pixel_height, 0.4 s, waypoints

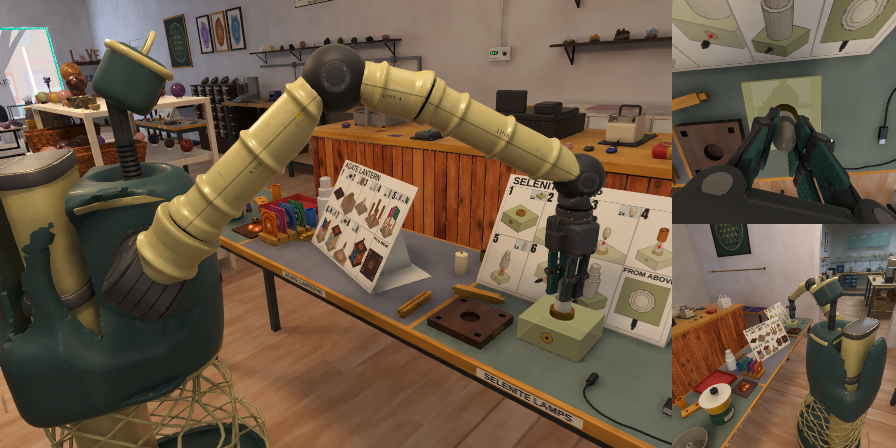R 432 473 810, 0 100 0, 35 0 -94, 22. Base. Camera 593, -2 35 94, 100 7 0

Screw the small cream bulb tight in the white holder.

R563285122501426501515 B500500500
